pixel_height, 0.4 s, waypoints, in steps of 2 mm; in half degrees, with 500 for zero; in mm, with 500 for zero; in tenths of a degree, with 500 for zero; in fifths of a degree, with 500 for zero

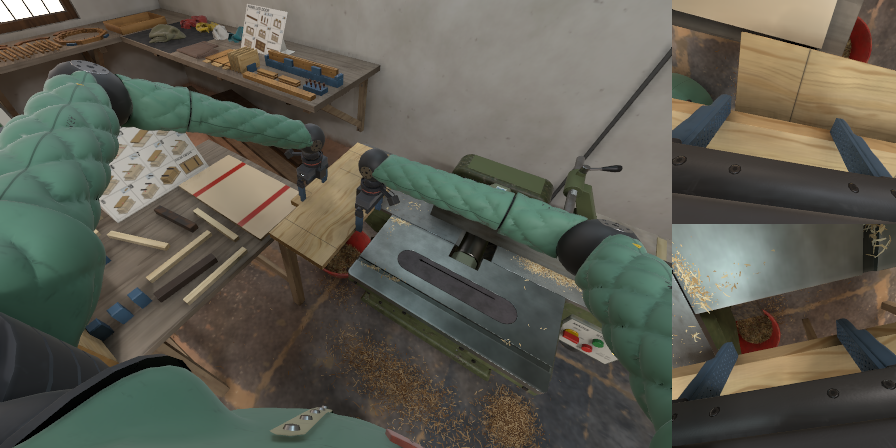R 110 681 614, 2 100 -2, -58 -1 -81, 109. L -78 679 746, -1 100 1, 58 0 81, 110. Base. Head 16 49. Camera 1580, 0 76 65, 100 0 0

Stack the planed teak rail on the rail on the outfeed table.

R368191451503500502501 L322169451499501498500 B500500501 E499499
